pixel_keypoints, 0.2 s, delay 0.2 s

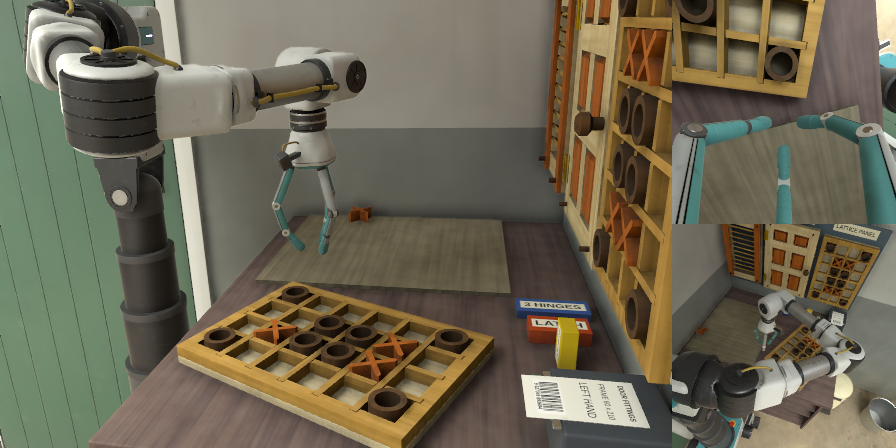R -36 34 1032, 4 93 37, -53 -29 80, 35, tips 0 -24 199, 21 12 199, -21 12 200. Base. Camera 458, -4 -95 -32

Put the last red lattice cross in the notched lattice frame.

R491407597498504598491489595t500500500i500500500m500500500 B500500500
